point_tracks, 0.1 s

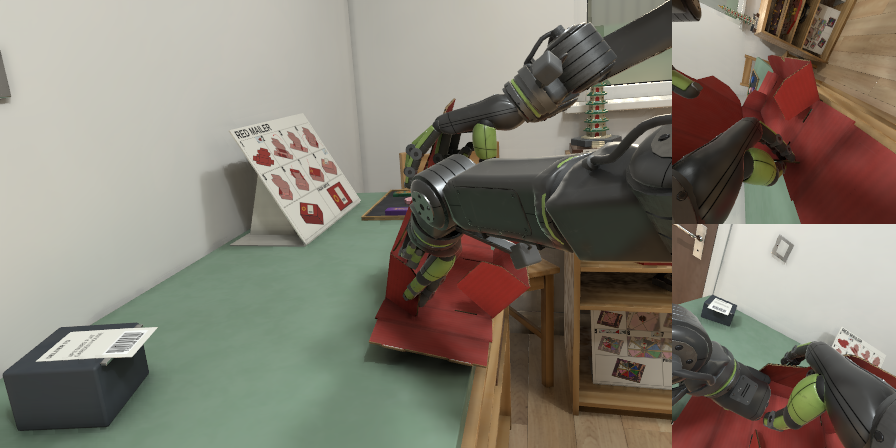R 144 -47 746, -24 93 26, -87 -33 36, 75, tips 15 2 125, 23 92 126, 7 90 125, -10 40 66, -22 39 59. L 111 100 776, -35 81 47, -45 30 -84, 0, tips 5 -46 121, 23 -50 125, 7 -61 128, -10 -43 56, -22 -42 50. Base. Camera 1132, -10 -96 -25
0: (471.3, 97.6, 0.715)
1: (477.9, 198.8, 0.729)
2: (410.6, 176.9, 0.763)
3: (0.015, 0.002, 0.125)
4: (0.023, 0.092, 0.126)
5: (0.007, 0.090, 0.125)
6: (-0.010, 0.040, 0.066)
7: (-0.022, 0.039, 0.059)
10: (455.1, 225.4, 0.719)
11: (413.3, 298.7, 0.767)
12: (418.0, 292.8, 0.784)
13: (0.005, -0.046, 0.121)
14: (0.023, -0.050, 0.125)
15: (0.007, -0.061, 0.128)
16: (-0.010, -0.043, 0.056)
17: (-0.022, -0.042, 0.050)
base: (0.000, 0.000, 0.000)

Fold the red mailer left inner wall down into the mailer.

0: (470.9, 97.6, 0.715)
1: (477.7, 198.7, 0.729)
2: (410.9, 177.4, 0.763)
3: (0.014, 0.002, 0.125)
5: (0.007, 0.088, 0.125)
6: (-0.009, 0.040, 0.066)
7: (-0.021, 0.039, 0.059)
10: (454.8, 225.4, 0.720)
11: (413.0, 298.8, 0.768)
12: (417.8, 292.9, 0.784)
13: (0.018, -0.075, 0.105)
14: (0.020, -0.038, 0.119)
15: (0.006, -0.047, 0.122)
16: (-0.011, -0.042, 0.056)
